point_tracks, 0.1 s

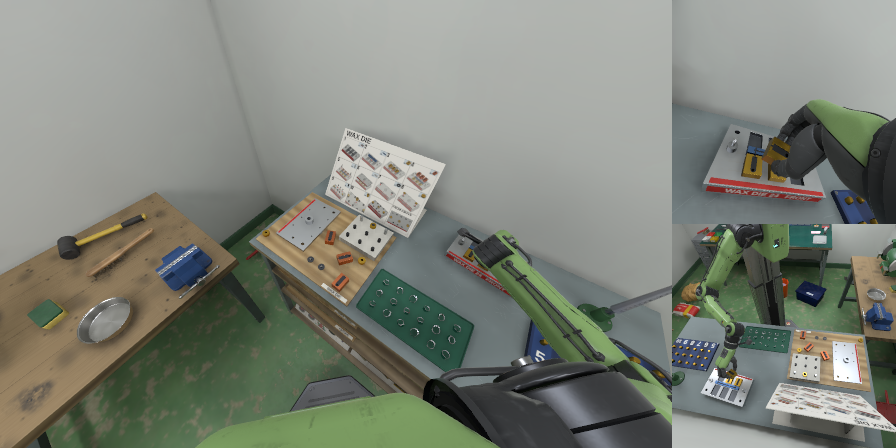R 483 81 718, 16 42 89, 84 -54 10, 29, tips 15 24 124, 23 68 125, 6 68 125, -10 43 55. Base. Camera 722, 0 -64 -77
0: (505.1, 234.2, 0.610)
1: (479.9, 252.4, 0.715)
2: (491.6, 244.0, 0.720)
3: (0.015, 0.024, 0.124)
4: (0.023, 0.068, 0.125)
5: (0.006, 0.068, 0.125)
6: (-0.010, 0.043, 0.055)
base: (0.000, 0.000, 0.000)

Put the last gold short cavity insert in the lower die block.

0: (508.5, 234.6, 0.613)
1: (484.3, 251.6, 0.718)
2: (493.8, 247.3, 0.720)
3: (0.017, 0.044, 0.119)
4: (0.022, 0.058, 0.123)
5: (0.006, 0.058, 0.121)
6: (-0.010, 0.043, 0.056)
